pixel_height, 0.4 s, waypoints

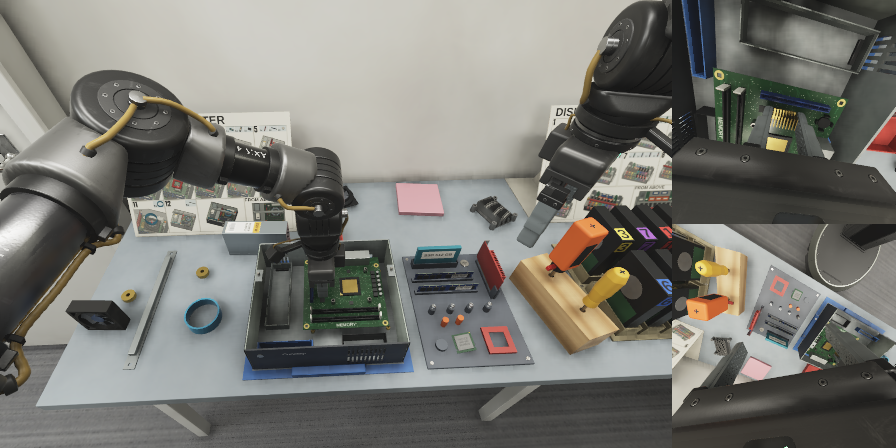R 289 317 315, 0 100 0, -73 0 -68, 110. L -28 596 383, 0 100 0, -5 0 100, 31. Base. Head -3 47. Camera 651, 0 73 68, 100 0 0

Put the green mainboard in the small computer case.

R548212334 L326285038501499500469 B500500500 E501500
